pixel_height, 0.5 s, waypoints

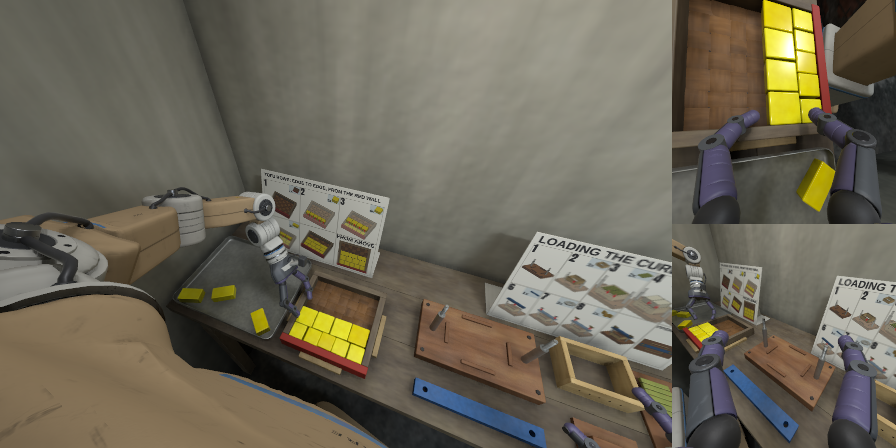R 418 471 59, -30 14 94, 95 1 30, 126, tips 0 -74 146, 0 74 147. L -96 655 336, 42 77 -48, -37 -34 -87, 57, tips 0 37 146, 0 -37 147. Base. Head 33 45. Camera 730, 0 71 71, 100 0 0

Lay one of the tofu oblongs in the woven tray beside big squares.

R610414259 L276270088516464497501t500499500i500500500 B500500500
